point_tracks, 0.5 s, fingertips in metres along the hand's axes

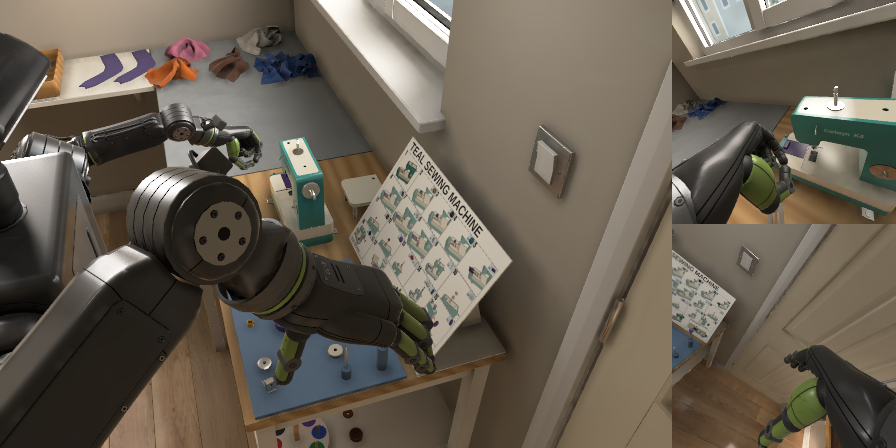R 11 119 509, 1 77 64, 96 -20 22, 96, tips 15 -12 123, 21 106 124, 4 106 125, -13 107 122, -28 104 102. L -196 -145 1384, 44 75 50, -49 67 -56, 0, tips 18 -36 107, 19 -51 108, 6 -43 74, -10 -40 66, -22 -39 60. Base. Camera 930, -1 -77 -64
0: (346.9, 258.3, 0.432)
1: (283.8, 371.8, 0.496)
2: (406.8, 339.6, 0.522)
3 thumb: (0.015, -0.012, 0.123)
4 index: (0.021, 0.106, 0.124)
5 middle: (0.004, 0.106, 0.125)
6 ring: (-0.013, 0.107, 0.122)
7 little: (-0.028, 0.104, 0.102)
10: (228.6, 122.4, 1.323)
11: (252.3, 166.0, 1.378)
12: (257.0, 161.0, 1.389)
13 thumb: (0.018, -0.036, 0.107)
14 index: (0.019, -0.051, 0.108)
15 middle: (0.006, -0.043, 0.074)
16 ring: (-0.010, -0.040, 0.066)
17 little: (-0.022, -0.039, 0.060)
base: (0.000, 0.000, 0.000)

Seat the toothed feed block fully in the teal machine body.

0: (347.1, 258.5, 0.432)
1: (283.7, 371.9, 0.496)
2: (406.8, 339.7, 0.522)
10: (233.5, 140.9, 1.340)
11: (261.5, 179.6, 1.399)
12: (263.6, 174.4, 1.413)
13 thumb: (0.018, -0.044, 0.104)
14 index: (0.021, -0.046, 0.105)
15 middle: (0.006, -0.044, 0.073)
16 ring: (-0.010, -0.040, 0.064)
17 little: (-0.021, -0.039, 0.058)
